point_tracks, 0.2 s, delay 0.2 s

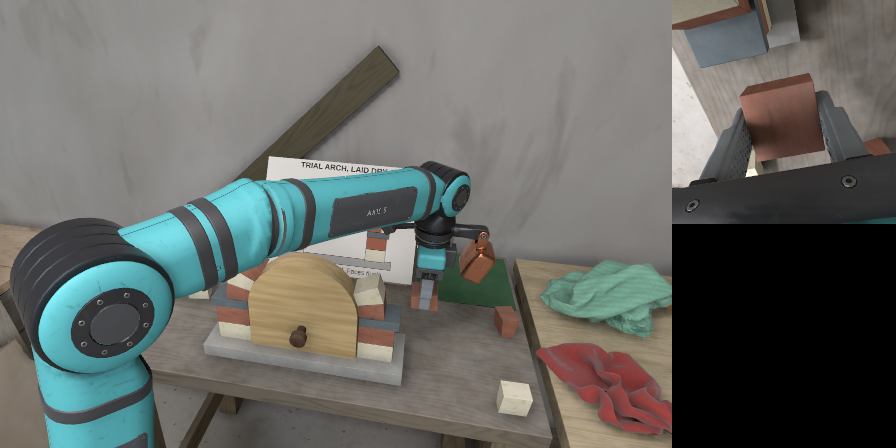R 174 137 880, -2 88 47, 18 -46 87, 50. Base. Camera 696, 2 -88 -48
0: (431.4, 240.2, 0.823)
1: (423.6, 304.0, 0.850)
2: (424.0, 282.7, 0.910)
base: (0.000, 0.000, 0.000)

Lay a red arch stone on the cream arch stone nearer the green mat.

0: (392.8, 196.3, 0.778)
1: (389.2, 264.1, 0.807)
2: (391.7, 247.0, 0.860)
